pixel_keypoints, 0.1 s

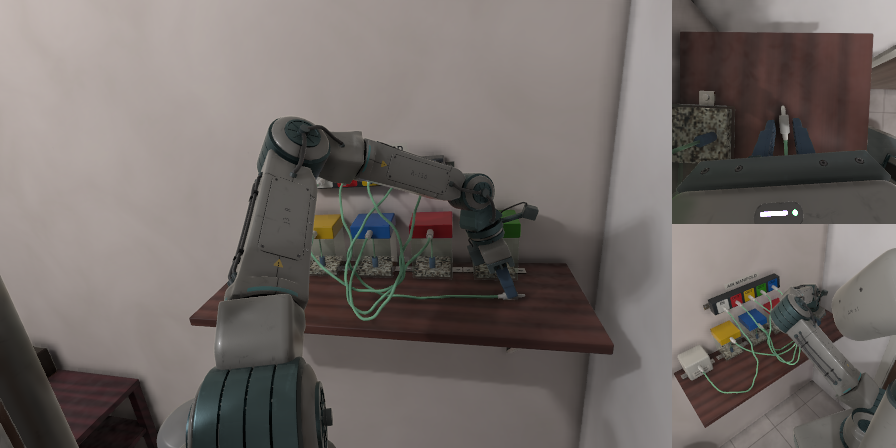R 355 130 802, 44 86 25, -16 35 -92, 24. Camera 459, -12 -94 -33

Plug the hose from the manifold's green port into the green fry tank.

R650528505668592505673609505
